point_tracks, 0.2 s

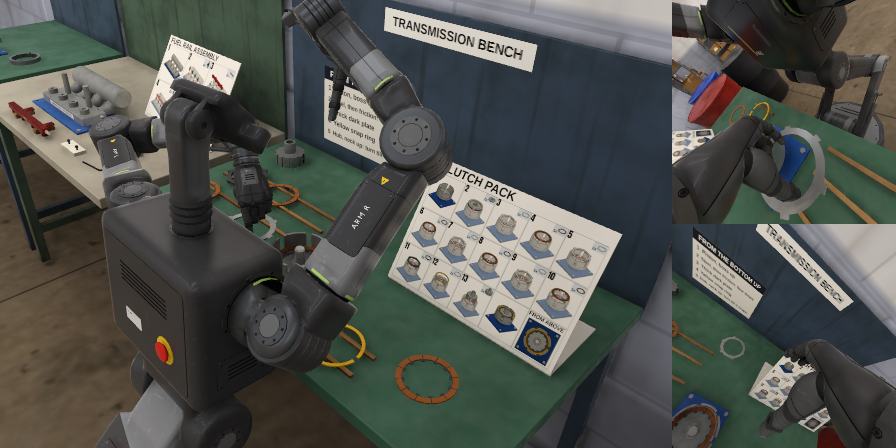R 36 -230 1158, -2 84 54, 72 -36 59, 96, tips 15 -12 123, 21 106 124, 4 106 125, -13 107 122, -28 104 102. L -199 6 1332, -2 83 55, -30 -53 79, 45, tips 9 -2 126, 15 -84 127, 6 -40 63, -10 -38 59, -21 -38 54. Base. Camera 1713, 2 -84 -55
0: (355.7, 45.0, 1.093)
1: (332.0, 113.7, 1.124)
2: (373.5, 99.1, 1.192)
3: (0.015, -0.012, 0.123)
4: (0.021, 0.106, 0.124)
5: (0.004, 0.106, 0.125)
6: (-0.013, 0.107, 0.122)
7: (-0.028, 0.104, 0.102)
10: (243.6, 179.2, 1.266)
11: (244.4, 218.1, 1.357)
12: (249.6, 233.5, 1.306)
13: (0.009, -0.002, 0.126)
14: (0.015, -0.084, 0.127)
15: (0.006, -0.040, 0.063)
16: (-0.010, -0.038, 0.059)
17: (-0.021, -0.038, 0.054)
base: (0.000, 0.000, 0.000)

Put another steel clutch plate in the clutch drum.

0: (356.0, 45.0, 1.093)
1: (332.2, 113.8, 1.124)
2: (373.8, 99.3, 1.193)
10: (264.9, 181.8, 1.245)
11: (264.7, 216.4, 1.353)
12: (270.3, 242.3, 1.268)
13: (0.008, 0.027, 0.116)
14: (0.015, -0.110, 0.121)
